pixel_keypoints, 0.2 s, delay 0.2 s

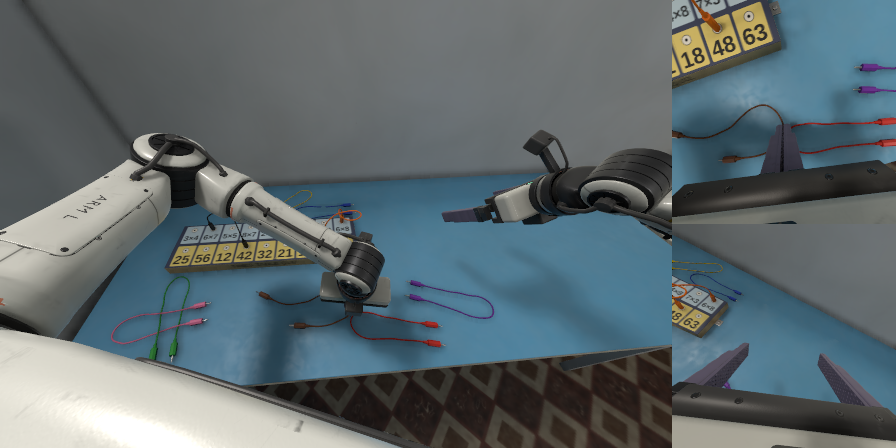R 322 -42 523, -8 2 100, 93 -36 8, 128. L 37 202 553, 1 53 85, 100 8 -6, 1. Base. Head 14 48. Camera 588, 0 -67 -74

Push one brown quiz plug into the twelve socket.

R682461500 L523609539522626532517626532 B500500500
